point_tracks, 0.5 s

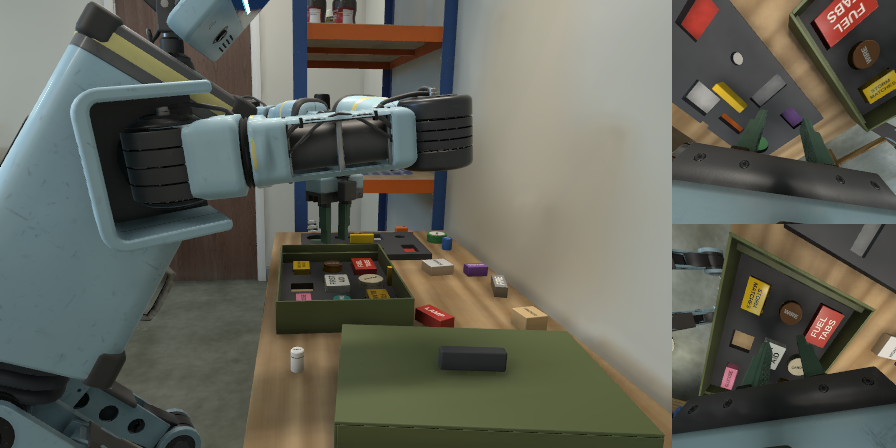R -3 23 942, -1 97 23, 74 -15 66, 35. L 0 -19 1115, -1 97 24, -75 15 -64, 47. Base. Camera 341, 1 -97 -23
0: (334.2, 174.5, 0.914)
1: (323.2, 236.7, 0.924)
2: (343.6, 232.1, 0.960)
10: (335.7, 164.3, 1.086)
11: (324.2, 217.2, 1.093)
12: (345.7, 213.2, 1.136)
base: (0.000, 0.000, 0.000)

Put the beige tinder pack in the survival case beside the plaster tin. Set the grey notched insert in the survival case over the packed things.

0: (359.9, 176.2, 0.884)
1: (344.5, 240.8, 0.891)
2: (371.9, 235.2, 0.934)
10: (344.1, 162.8, 1.106)
11: (337.7, 214.6, 1.115)
12: (348.6, 210.9, 1.156)
